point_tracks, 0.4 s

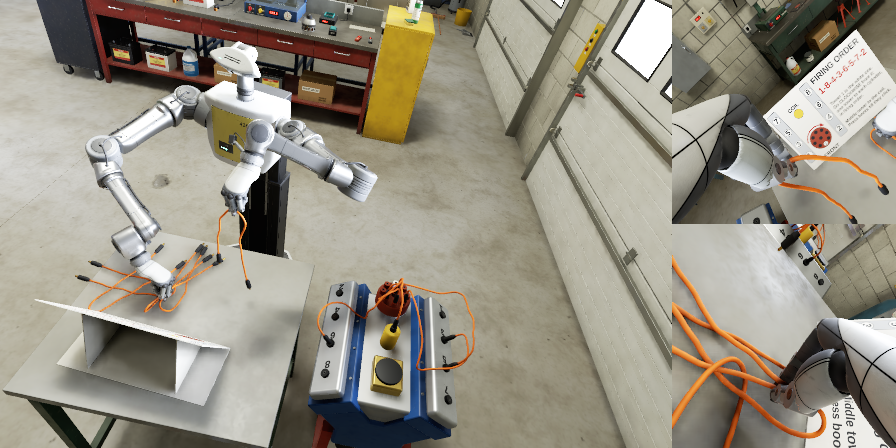R -592 252 1345, -17 87 46, 96 26 -13, 0, tips 17 43 134, 18 54 135, 7 48 68, -11 46 61. L -291 -38 1135, -14 74 66, 37 -58 72, 0, tips 18 -44 134, 18 -55 136, 7 -48 68, -11 -47 61. Base. Camera 1200, 14 -73 -66
0: (160.9, 268.0, 1.290)
1: (159.4, 295.9, 1.347)
2: (164.7, 297.5, 1.344)
3: (0.017, 0.043, 0.134)
4: (0.018, 0.054, 0.135)
5: (0.007, 0.048, 0.068)
6: (-0.011, 0.046, 0.061)
10: (232.8, 175.9, 1.056)
11: (236.1, 207.9, 1.143)
12: (232.3, 211.8, 1.128)
13: (0.018, -0.044, 0.134)
14: (0.018, -0.055, 0.136)
15: (0.007, -0.048, 0.068)
16: (-0.011, -0.047, 0.061)
base: (0.000, 0.000, 0.000)

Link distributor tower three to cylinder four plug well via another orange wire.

0: (161.0, 268.0, 1.290)
1: (156.2, 294.8, 1.348)
2: (168.0, 298.5, 1.343)
3: (0.013, 0.020, 0.133)
4: (0.016, 0.082, 0.134)
5: (0.007, 0.045, 0.078)
6: (-0.011, 0.043, 0.071)
10: (232.9, 175.8, 1.056)
11: (236.2, 207.9, 1.143)
12: (232.3, 211.7, 1.128)
13: (0.022, -0.080, 0.115)
14: (0.026, -0.019, 0.114)
15: (0.007, -0.048, 0.067)
16: (-0.011, -0.046, 0.060)
